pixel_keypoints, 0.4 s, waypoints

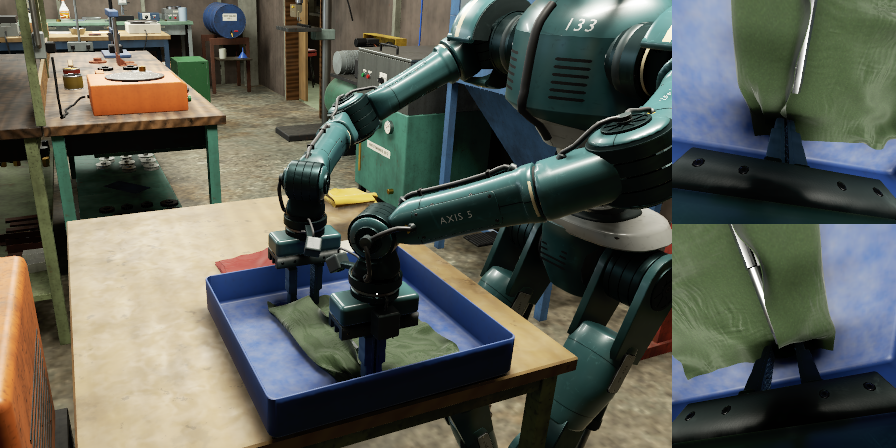R -55 126 1033, -4 93 37, -91 11 -39, 29. L 49 203 841, -2 93 36, 93 -12 36, 2. Base. Camera 518, 2 -93 -37

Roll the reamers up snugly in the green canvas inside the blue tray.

R470513503481607502457613504 L537602500542715501525721499 B500500500
